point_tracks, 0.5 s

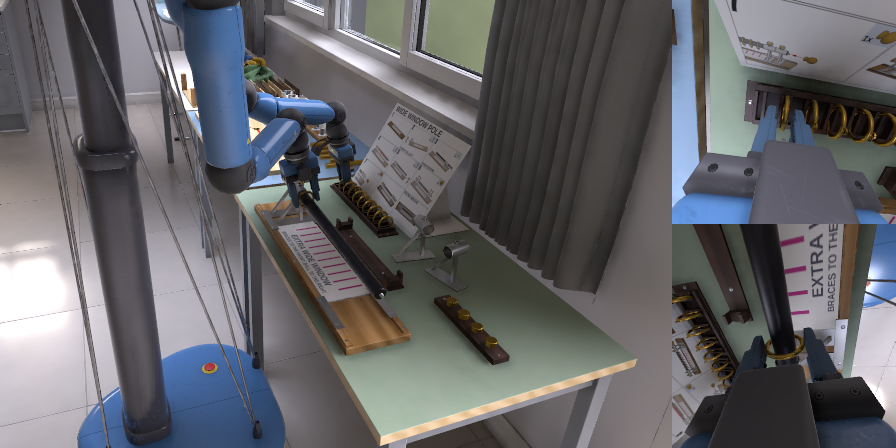R -82 -69 1561, 14 82 55, -91 33 -26, 50. L 29 -147 1856, 15 83 53, 38 45 -81, 22. Base. Camera 781, 4 -88 -46
0: (296.9, 158.4, 1.495)
1: (316.6, 193.5, 1.570)
2: (292.7, 201.7, 1.552)
10: (338.5, 143.6, 1.792)
11: (346.5, 179.9, 1.839)
12: (341.5, 175.0, 1.873)
base: (0.000, 0.000, 0.000)

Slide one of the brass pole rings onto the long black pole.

0: (297.2, 160.5, 1.497)
1: (315.8, 195.9, 1.571)
2: (294.0, 203.4, 1.555)
10: (338.4, 143.4, 1.792)
11: (346.5, 179.8, 1.838)
12: (341.4, 174.8, 1.872)
